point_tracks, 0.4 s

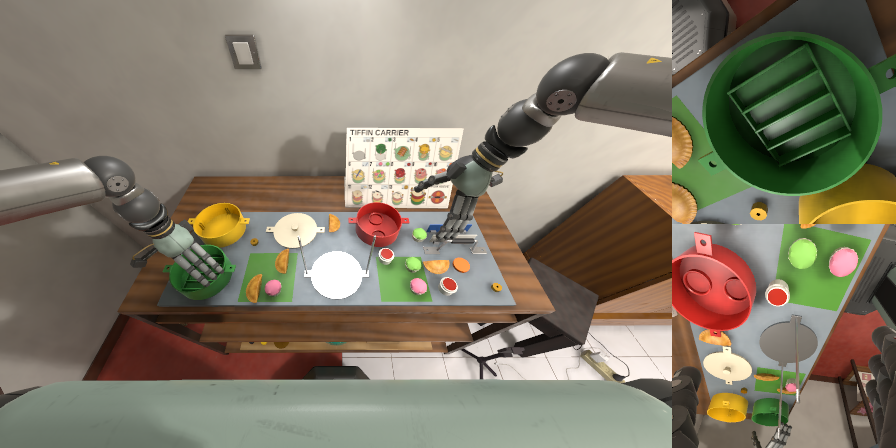R 241 -37 563, -38 60 71, 25 80 -54, 126, tips 0 -75 145, 23 74 147, 0 74 147, -23 74 147. L -414 109 666, 5 64 76, -82 -41 40, 126, tips 0 99 129, 23 -98 132, 0 -98 132, -23 -98 132. Base. Head 0 52. Camera 700, 0 -61 -79
0: (471.4, 171.4, 0.478)
1: (419.1, 187.0, 0.602)
2: (447.8, 232.6, 0.523)
3: (0.000, -0.075, 0.145)
4: (0.023, 0.074, 0.147)
5: (0.000, 0.074, 0.147)
6: (-0.023, 0.074, 0.147)
10: (168.4, 235.6, 0.574)
11: (179.9, 248.8, 0.695)
12: (208.3, 272.8, 0.637)
13: (0.000, 0.099, 0.129)
14: (0.023, -0.098, 0.132)
15: (0.000, -0.098, 0.132)
16: (-0.023, -0.098, 0.132)
base: (0.000, 0.000, 0.000)
head: (-0.001, 0.907)

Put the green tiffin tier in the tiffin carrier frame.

0: (471.4, 171.4, 0.478)
1: (419.0, 187.0, 0.602)
2: (447.7, 232.6, 0.523)
10: (170.3, 238.8, 0.583)
11: (181.3, 251.3, 0.704)
12: (209.5, 275.3, 0.645)
head: (0.001, 0.907)
